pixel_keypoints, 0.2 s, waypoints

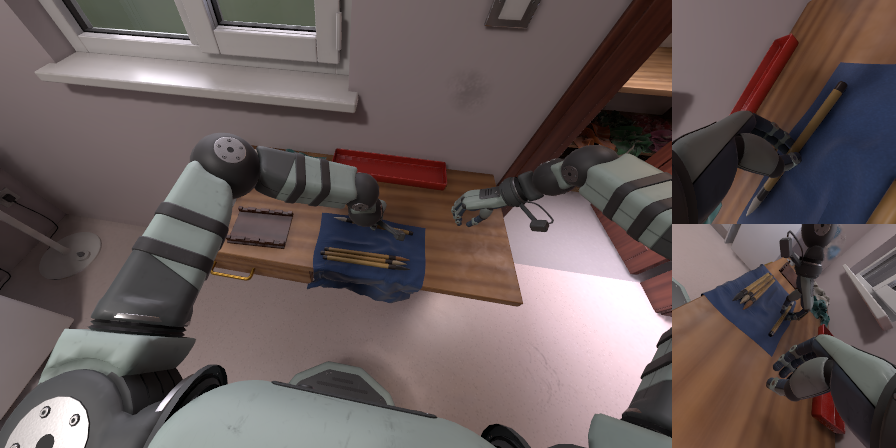R 325 -5 650, 0 58 81, -94 -28 20, 10, tips 13 28 105, 18 51 105, 3 51 105, -11 51 102. L 109 1 721, 0 57 82, -38 76 -53, 7, tips 14 -29 104, 18 -49 106, 4 -48 105, -11 -46 102. Base. Head 10 55. Camera 1410, 0 -57 -82

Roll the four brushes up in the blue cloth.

R649447500631497501623494498t500500500i500501501m500500500r500500500 L542458503536503505537495499t499492498i500505498m500503499r500501499 B500500500
